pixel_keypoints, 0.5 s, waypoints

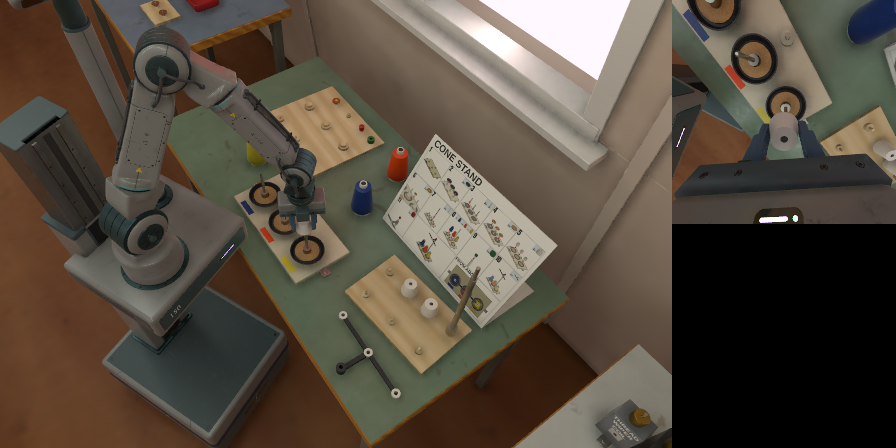R -83 3 1322, 0 57 82, 99 -9 6, 40. Base. Camera 1236, 0 -58 -82

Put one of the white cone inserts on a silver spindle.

R466470521459513520478511520 B500500500
